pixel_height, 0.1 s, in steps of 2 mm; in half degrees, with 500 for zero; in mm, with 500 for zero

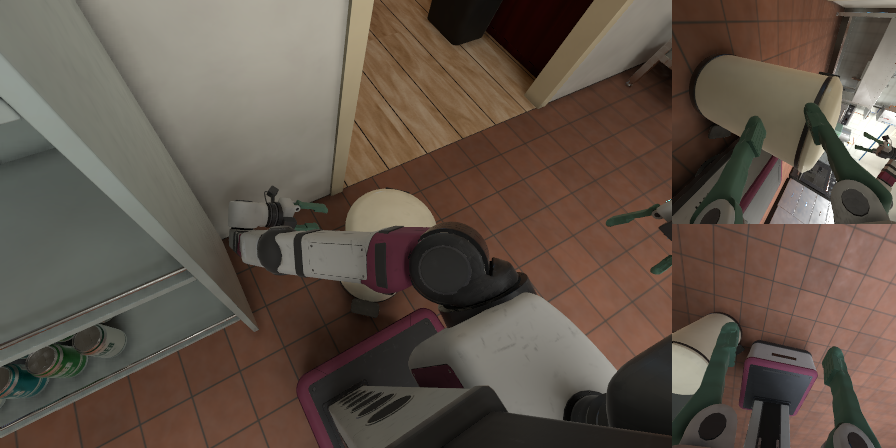R 650 565 255, 0 100 0, 47 0 -88, 100. L 5 803 413, 85 48 22, 32 -81 49, 48. Camera 1134, 6 90 44, 100 -7 0

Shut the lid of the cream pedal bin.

R636242285 L311217160490495513540
